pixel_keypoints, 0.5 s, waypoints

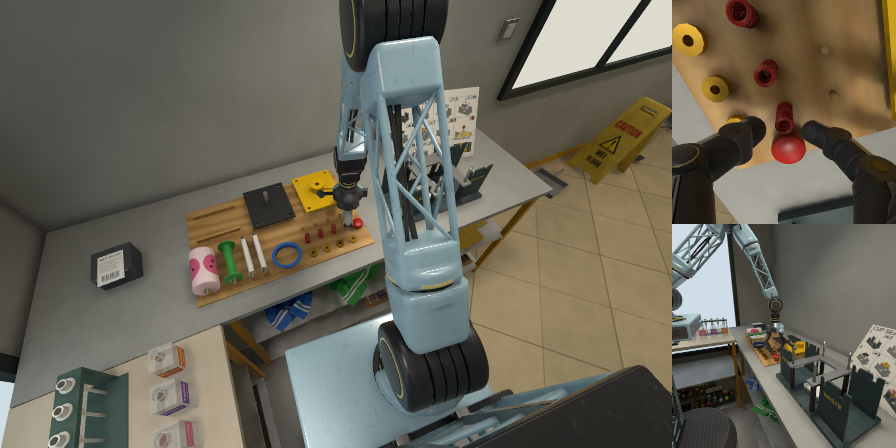R 40 -21 1037, 1 61 79, -1 -79 61, 33, tips 0 -29 176, 30 122 159, 0 27 178, -30 125 157. Base. Head -19 53. Camera 888, 0 -60 -80

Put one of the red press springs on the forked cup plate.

R511463517510502519510489512t500500500i500503497m500501500r500500501
